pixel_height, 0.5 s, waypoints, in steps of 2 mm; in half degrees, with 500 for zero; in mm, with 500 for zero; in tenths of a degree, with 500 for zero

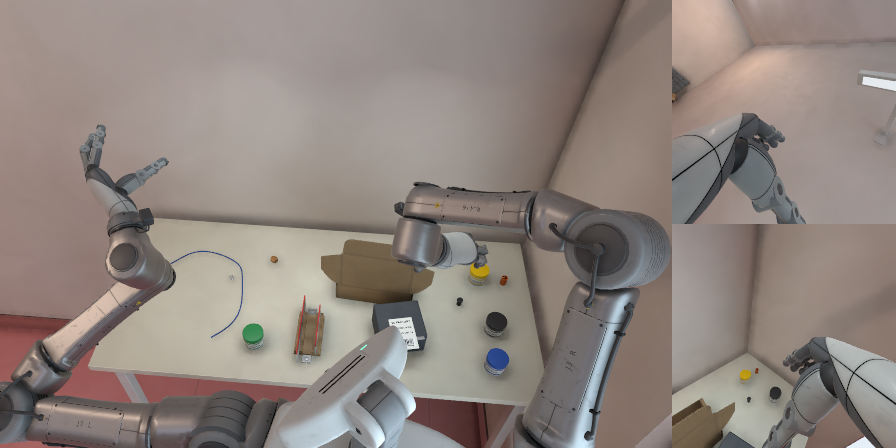R 248 905 734, -2 94 35, 97 -6 22, 104, tips 9 -10 133, 25 112 135, 6 113 135, -11 113 131. L -370 669 801, 26 -10 96, 91 35 -21, 104, tips 9 10 133, 25 -112 135, 7 -113 135, -11 -113 131. Base. Camera 2061, 1 74 68, 100 -2 0

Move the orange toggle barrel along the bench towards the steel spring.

R445257577500500500500m500500500 L132146696500500500500 B501500500
